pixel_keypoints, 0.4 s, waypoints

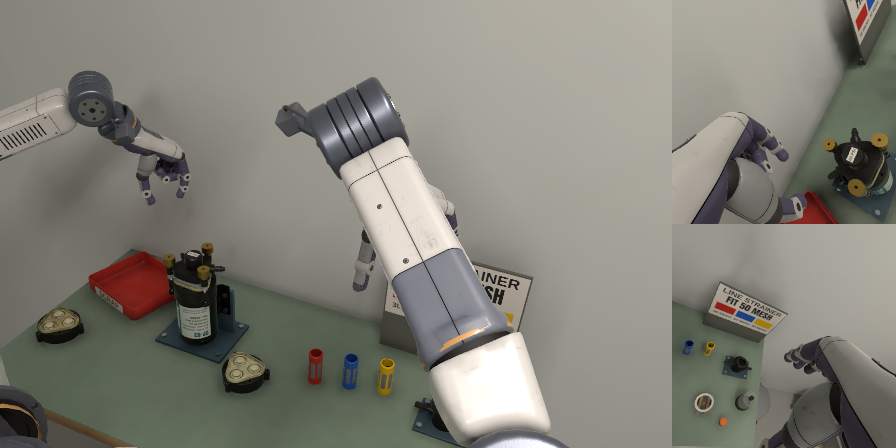R 67 41 716, -6 85 52, 67 -35 66, 96, tips 15 -12 123, 21 106 124, 4 106 125, -13 107 122, -28 104 102. L -315 -55 1146, -6 86 51, -82 24 -51, 25, tips 15 -18 125, 15 -73 126, 6 -43 75, -10 -40 67, -22 -39 60. Camera 875, 6 -85 -52

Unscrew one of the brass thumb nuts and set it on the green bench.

R568413501524582501585524501 L325382525322471527339466520t500493500i500505500m500500500r500500499l500500501
